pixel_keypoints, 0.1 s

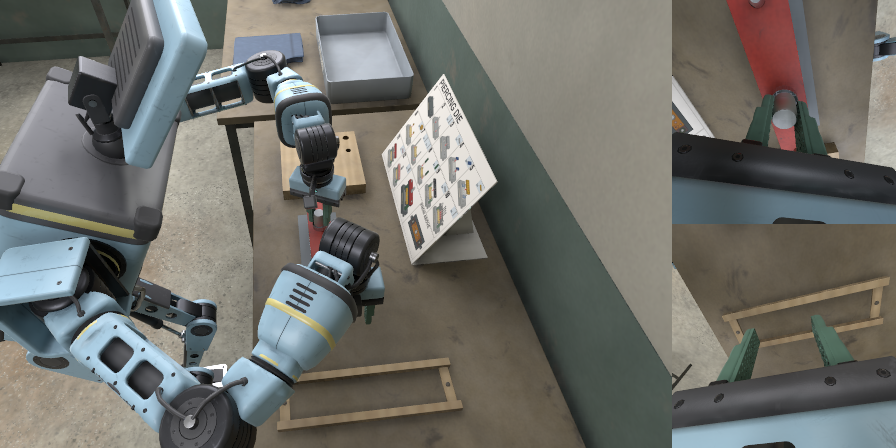R 23 171 858, 1 67 75, 99 -9 6, 60. L -37 -15 1064, 1 67 75, -93 -26 24, 24. Base. Camera 1757, -1 -67 -75

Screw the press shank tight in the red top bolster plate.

R512582500 L481432498480487499486494499 B500500500
